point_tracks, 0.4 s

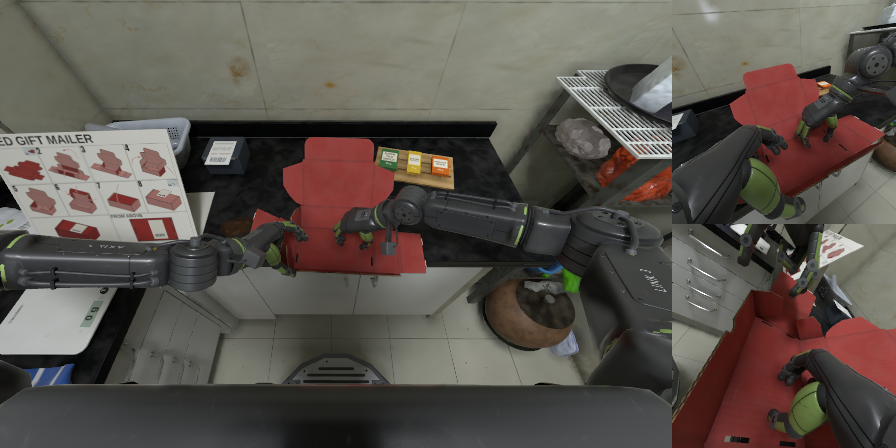R 45 53 697, -2 56 83, -94 -29 17, 41, tips 15 19 124, 24 75 125, 6 75 125, -10 40 66, -21 40 59. L -90 68 573, 51 49 71, -18 86 -47, 71, tips 15 -4 124, 24 -89 126, 6 -89 125, -10 -40 67, -21 -39 60. Base. Head 0 55. Camera 1413, 0 -57 -82
0: (355.5, 216.7, 0.598)
1: (362.2, 245.4, 0.692)
2: (341.0, 238.8, 0.703)
3: (0.015, 0.019, 0.124)
4: (0.024, 0.075, 0.125)
5: (0.006, 0.075, 0.125)
6: (-0.010, 0.040, 0.066)
7: (-0.021, 0.040, 0.059)
10: (256.6, 227.8, 0.488)
11: (289.9, 272.3, 0.551)
12: (300.0, 235.5, 0.594)
13: (0.015, -0.004, 0.124)
14: (0.024, -0.089, 0.126)
15: (0.006, -0.089, 0.125)
16: (-0.010, -0.040, 0.067)
17: (-0.021, -0.039, 0.060)
base: (0.000, 0.000, 0.000)
head: (0.002, 0.960)

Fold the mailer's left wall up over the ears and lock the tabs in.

0: (356.4, 220.8, 0.606)
1: (362.4, 248.9, 0.700)
2: (341.4, 242.1, 0.710)
3: (0.019, 0.019, 0.125)
4: (0.024, 0.074, 0.126)
10: (279.2, 218.5, 0.505)
11: (295.4, 271.5, 0.555)
12: (307.9, 239.8, 0.614)
14: (0.024, -0.089, 0.125)
